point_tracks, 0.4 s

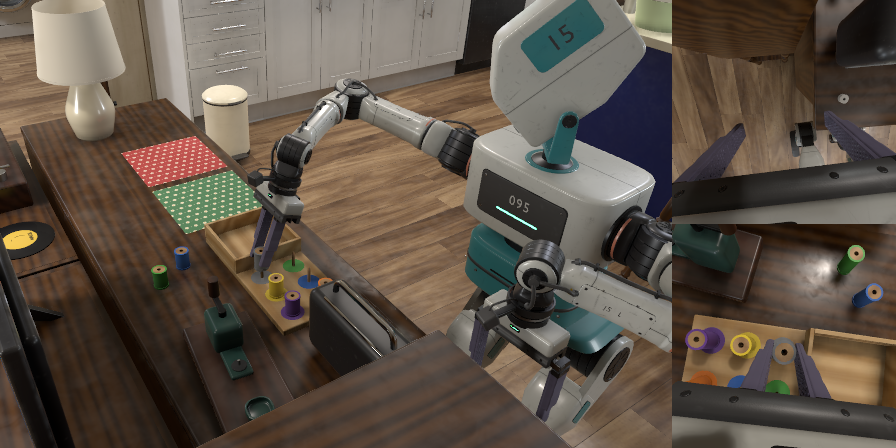R -170 74 1387, -31 88 35, -55 -47 69, 33. L 285 276 1023, -3 83 55, -61 -45 65, 128. Base. Camera 1659, 3 -83 -55
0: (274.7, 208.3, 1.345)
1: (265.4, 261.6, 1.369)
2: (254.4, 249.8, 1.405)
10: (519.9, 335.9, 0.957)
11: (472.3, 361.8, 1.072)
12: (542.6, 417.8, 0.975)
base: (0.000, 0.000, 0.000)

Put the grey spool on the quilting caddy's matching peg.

0: (275.0, 219.4, 1.361)
1: (265.1, 271.1, 1.387)
2: (255.5, 260.5, 1.419)
10: (520.0, 335.8, 0.957)
11: (472.4, 361.7, 1.072)
12: (542.7, 417.7, 0.975)
